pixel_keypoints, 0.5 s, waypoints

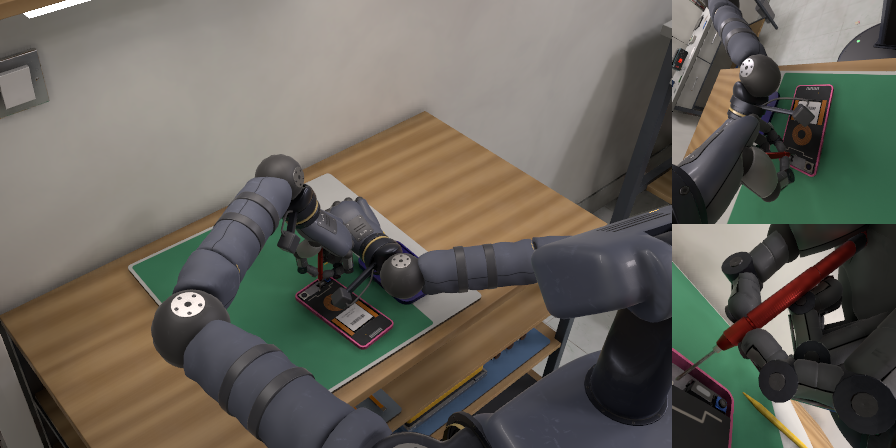R -10 1 1454, -27 -1 96, -50 -85 -15, 0, tips 35 65 102, 21 42 64, 5 40 64, -10 38 59, -22 38 55. L -28 87 1339, -24 67 71, -97 -13 -20, 0, tips 18 -36 106, 18 -57 108, 6 -45 63, -10 -43 56, -22 -42 51. Base. Camera 1796, 2 -75 -66

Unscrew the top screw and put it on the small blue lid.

R512500500t500500500i500500501m500500500r500500500l500500500 L499506501477576501487578501t501491495i501505498m500500500r500501500l500500500 B500500499
